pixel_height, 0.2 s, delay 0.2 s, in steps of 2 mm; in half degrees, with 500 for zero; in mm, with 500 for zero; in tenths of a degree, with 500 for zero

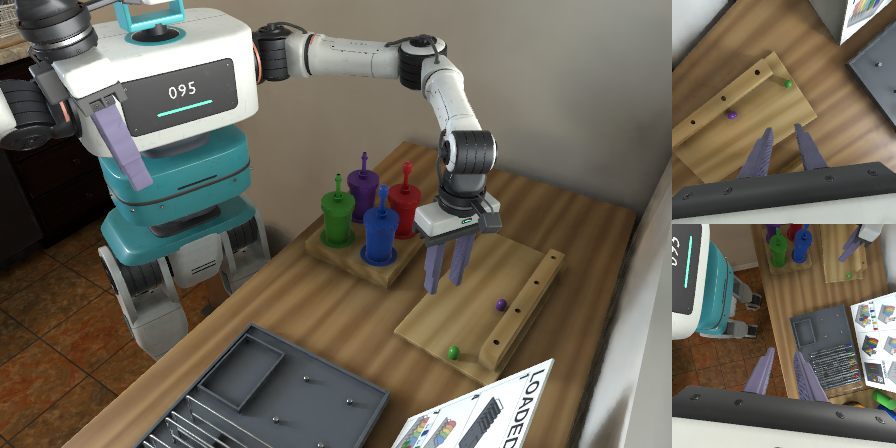R -257 350 553, 14 98 10, 59 0 -81, 36. L 191 623 631, 0 100 1, -91 0 -42, 40. Base. Camera 1578, 0 62 79, 100 -1 0

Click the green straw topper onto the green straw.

R133169614500500500500 L454325460499484499500 B500500500
